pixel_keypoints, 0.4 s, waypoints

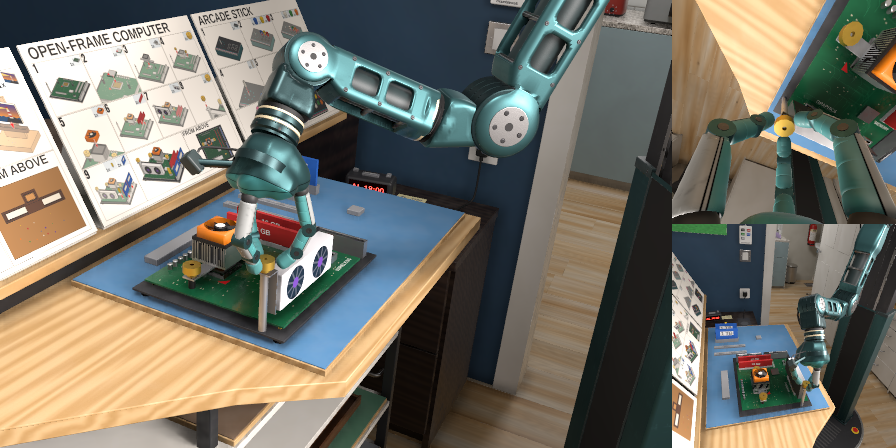R -89 40 937, -8 91 41, 46 -33 82, 28, tips 0 -22 152, 20 11 153, -19 11 152. Base. Camera 563, 7 -91 -41

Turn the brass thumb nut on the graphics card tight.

R432416501418560501439539501i500500500m500500500
